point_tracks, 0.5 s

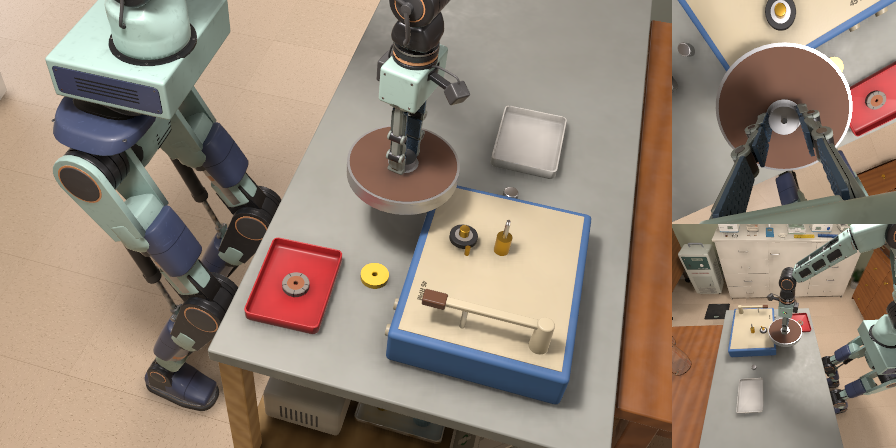R 107 -112 1254, -2 66 75, -52 63 -57, 36. Base. Camera 1822, 1 -66 -75
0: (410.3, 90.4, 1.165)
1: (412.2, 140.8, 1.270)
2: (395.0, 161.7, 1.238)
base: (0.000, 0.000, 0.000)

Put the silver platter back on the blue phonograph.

0: (482.8, 97.5, 1.089)
1: (478.1, 152.3, 1.192)
2: (464.0, 171.6, 1.164)
